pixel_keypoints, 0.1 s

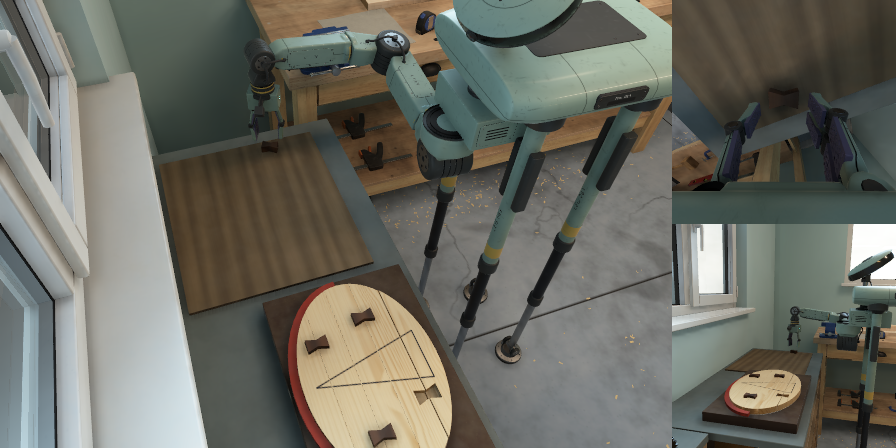R -197 -266 1574, 0 66 75, -100 -6 5, 60. Base. Camera 1097, 1 -65 -76

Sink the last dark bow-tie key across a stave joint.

R428312502445365502418362502 B500500500
